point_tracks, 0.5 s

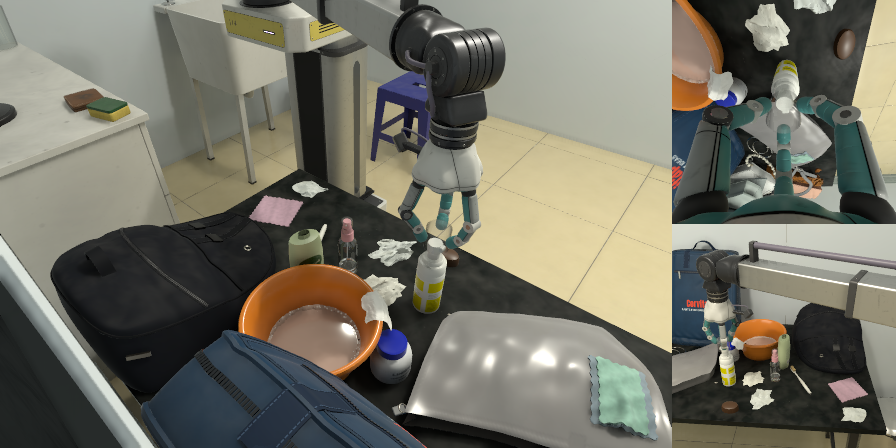R 155 11 635, 3 81 59, 99 -11 10, 34, tips 0 -25 147, 22 12 146, -22 12 147. Camera 1343, -3 -77 -64
0: (447.9, 158.9, 0.564)
1: (420.4, 232.2, 0.632)
2: (454.9, 228.2, 0.637)
3: (0.000, -0.025, 0.147)
4: (0.022, 0.012, 0.146)
5: (-0.022, 0.012, 0.147)

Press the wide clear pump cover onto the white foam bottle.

0: (446.4, 167.0, 0.572)
1: (424.2, 238.0, 0.641)
2: (448.8, 235.1, 0.645)
3: (0.000, -0.018, 0.144)
4: (0.013, 0.008, 0.143)
5: (-0.013, 0.007, 0.143)
